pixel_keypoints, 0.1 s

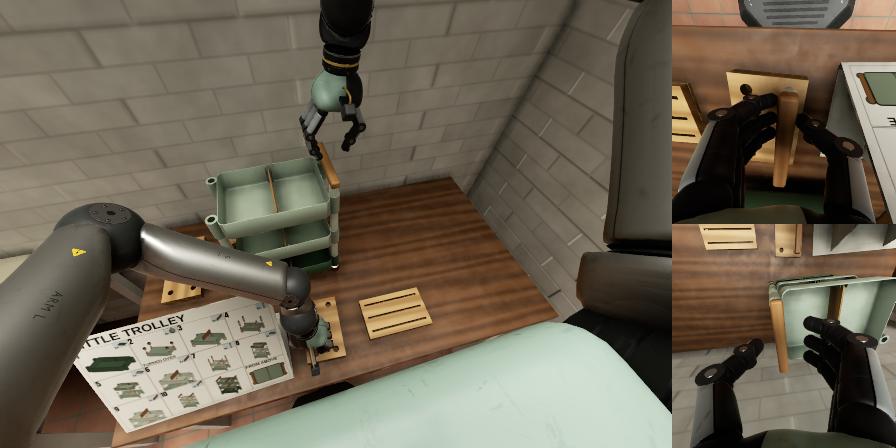R -10 -164 539, -11 63 77, -96 14 -26, 46, tips 0 -33 145, 23 30 146, 0 31 147, -23 31 147. L -60 324 708, 6 60 80, -98 19 -7, 20, tips 0 22 145, 23 -16 147, 0 -16 147, -23 -16 147. Base. Camera 831, 0 -61 -79

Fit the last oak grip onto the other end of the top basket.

R501292500510380501477383499t500499500i500500500m500500500r500500500 L470657499473677500481674498t500495499i500502500m500504500r500502499 B500500500
